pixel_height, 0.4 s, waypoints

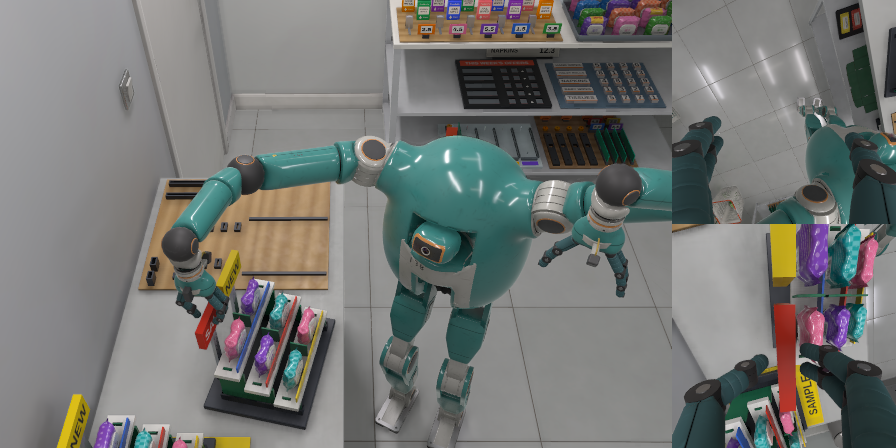R -312 1262 913, 8 100 -2, 98 -9 -20, 33, tips 0 -25 145, 12 25 146, -12 25 147. L 462 1020 827, 0 100 0, -90 0 44, 126, tips 0 75 145, 12 -74 147, -12 -74 147. Base. Camera 1543, -1 73 69, 100 1 0

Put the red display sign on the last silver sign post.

R198289319500500500528t500483500i500517500m500517500 L582273522500500500500 B499500500
